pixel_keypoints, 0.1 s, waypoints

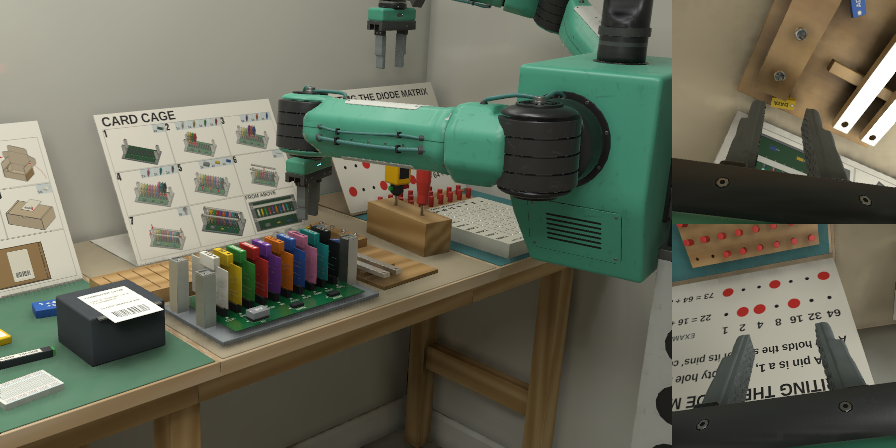R 123 -368 1919, -3 96 29, -74 18 -65, 50. L -60 -26 1785, -4 95 30, -51 24 -83, 30. Base. Camera 549, 3 -96 -29

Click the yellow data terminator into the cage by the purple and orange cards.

R555177500563257500542259500 L472401502464487502476479502 B500500500
